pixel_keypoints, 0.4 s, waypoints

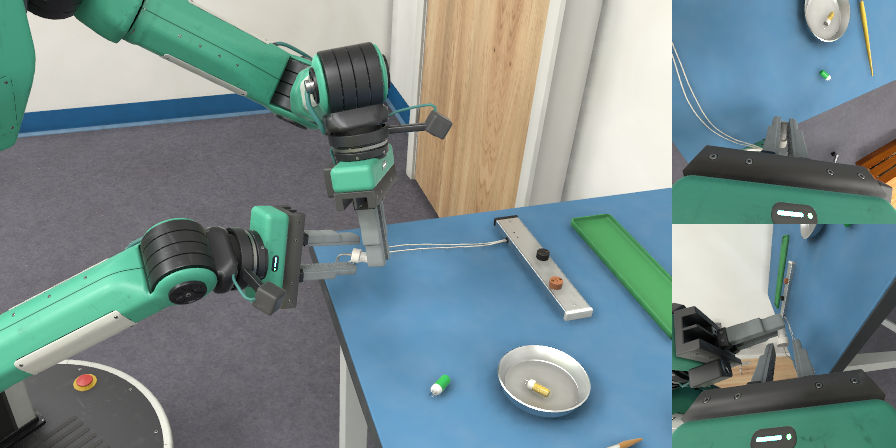R 12 36 875, 86 -2 51, -11 97 22, 26. L 50 35 862, 17 94 29, -28 33 -90, 11. Camera 610, 0 -82 -57

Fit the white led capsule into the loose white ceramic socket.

R377552466475514467471576469 L533401503543551508549539502
